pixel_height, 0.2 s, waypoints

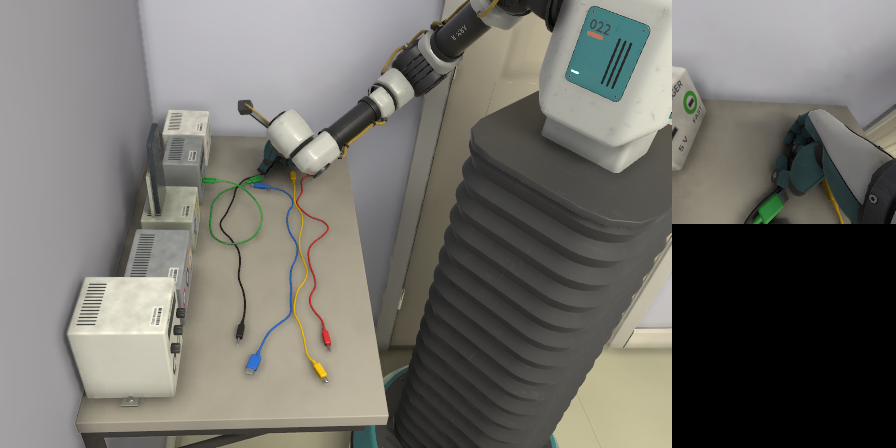R -88 788 1108, -39 91 14, 35 0 94, 9, tips 18 29 106, 18 64 108, 6 43 74, -10 40 66, -21 39 60. Base. Camera 786, 6 65 76, 100 -9 0

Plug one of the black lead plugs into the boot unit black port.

R273165000500500500501t499501500i500500500m500500500r500500500l501500499 B500500500
